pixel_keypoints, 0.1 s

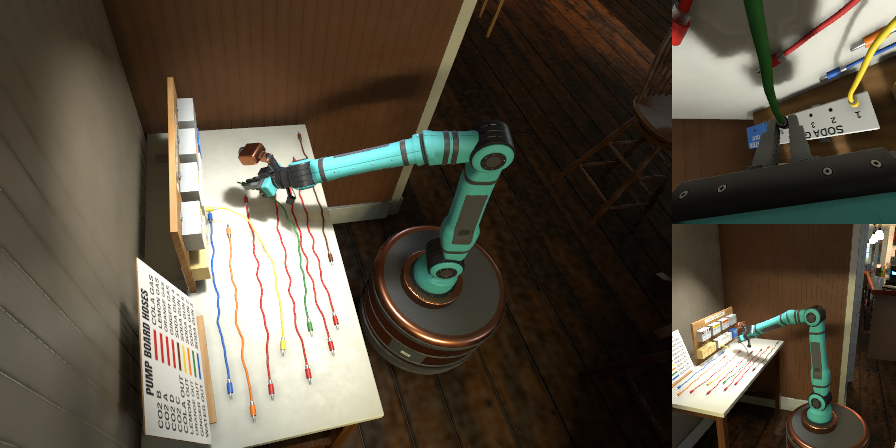R -292 -133 1445, -85 9 52, -27 77 -58, 13. Camera 1229, 12 -58 -81

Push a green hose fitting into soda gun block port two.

R435432502407440493406448498
